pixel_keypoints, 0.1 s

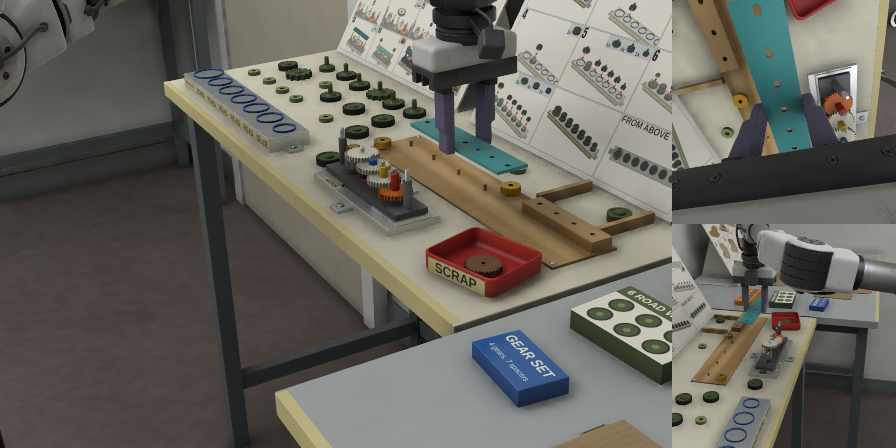R 150 -100 1136, 6 90 43, -90 24 -37, 39. Camera 508, -6 -90 -43

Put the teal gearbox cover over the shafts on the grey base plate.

R580215524601356522565369525
